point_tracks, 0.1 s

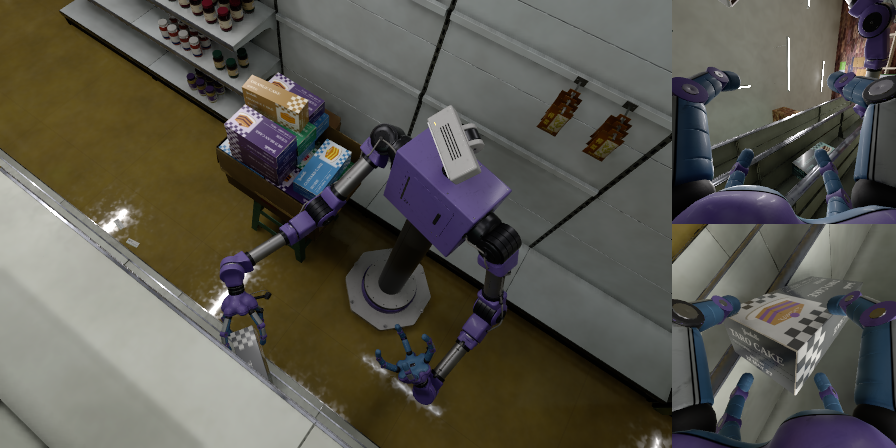R -342 424 1544, 12 96 24, -52 27 -81, 152, tips 0 -86 179, 86 0 179, 0 86 179, -86 0 179. L 233 433 1452, -42 -78 -47, -1 -51 86, 153, tips 0 86 179, 86 0 179, 0 -86 179, -86 0 179. Camera 2510, 5 -42 -91
0: (238.7, 306.2, 1.515)
1: (259.7, 324.5, 1.614)
2: (227.5, 347.0, 1.475)
3: (0.000, -0.086, 0.179)
4: (0.086, 0.000, 0.179)
5: (0.000, 0.086, 0.179)
6: (-0.086, 0.000, 0.179)
10: (412.0, 365.8, 1.508)
11: (397.3, 327.3, 1.526)
12: (404.6, 364.8, 1.378)
13: (0.000, 0.086, 0.179)
14: (0.086, 0.000, 0.179)
15: (0.000, -0.086, 0.179)
16: (-0.086, 0.000, 0.179)

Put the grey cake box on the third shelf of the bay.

0: (242.7, 303.4, 1.521)
1: (261.0, 325.5, 1.612)
2: (227.6, 342.9, 1.470)
3: (0.000, -0.087, 0.179)
4: (0.086, 0.000, 0.178)
6: (-0.086, 0.000, 0.178)
10: (411.9, 365.7, 1.508)
11: (397.2, 327.3, 1.526)
12: (404.5, 364.6, 1.378)
